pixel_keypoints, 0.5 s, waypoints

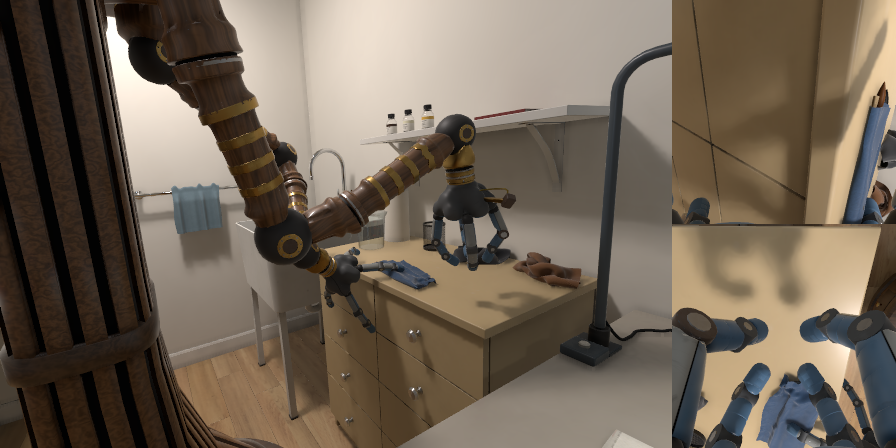R 312 77 785, 22 94 26, -94 14 30, 48, tips 0 -34 178, 34 0 179, 0 34 178, -34 0 179. L 96 207 1080, 64 45 62, -11 -75 66, 195, tips 0 137 159, 138 0 162, 0 -138 162, -137 0 162. Base. Camera 494, -7 -98 -18

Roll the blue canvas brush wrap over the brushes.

R626474500650545499615550501t500500500i500500500m500501501r500500500 L510572507528553507538640506i500500500m500499500r500499500 B500500500
